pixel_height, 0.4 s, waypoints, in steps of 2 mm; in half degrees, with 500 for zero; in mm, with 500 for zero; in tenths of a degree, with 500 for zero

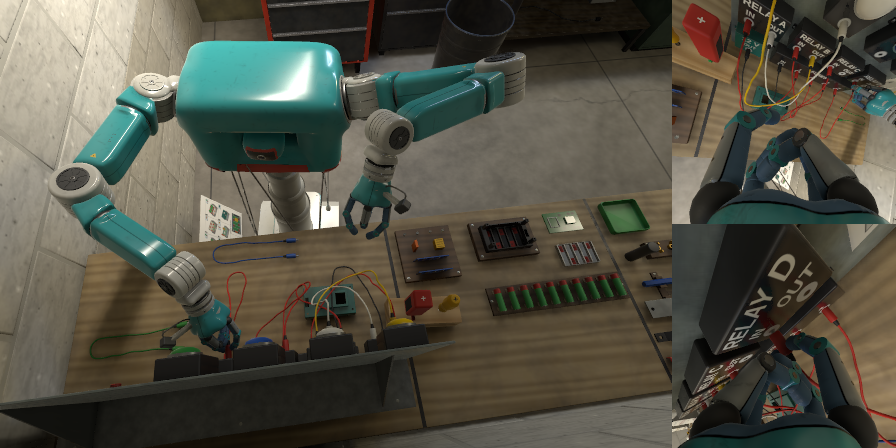R -233 818 73, 28 79 -54, 1 56 83, 0, tips 0 22 80, 12 0 123, 0 -7 98, -9 0 122. L 63 666 289, -18 80 -58, -24 -60 -76, 0, tips 0 -22 80, 15 0 123, 0 8 97, -15 0 123. Base. Camera 1860, 1 91 42, 100 -1 0

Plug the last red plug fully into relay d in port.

R227347521503501477500t500501505i483500490m500490489r513500492 L361231597t500499505i500500500m500509489r500500500 B500500500
